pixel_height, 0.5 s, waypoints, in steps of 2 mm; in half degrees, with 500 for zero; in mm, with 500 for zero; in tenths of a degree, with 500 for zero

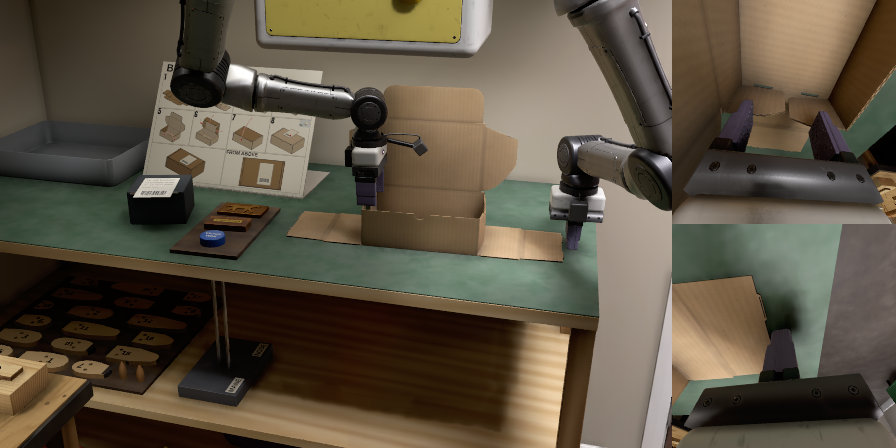R 451 608 1360, 0 100 0, 98 0 -19, 0. L 66 545 1463, 3 100 0, -24 1 -97, 70. Base. Camera 1468, 0 39 92, 100 1 0

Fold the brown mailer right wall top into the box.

R565243426500500500500 L368199455499500501502 B500500500
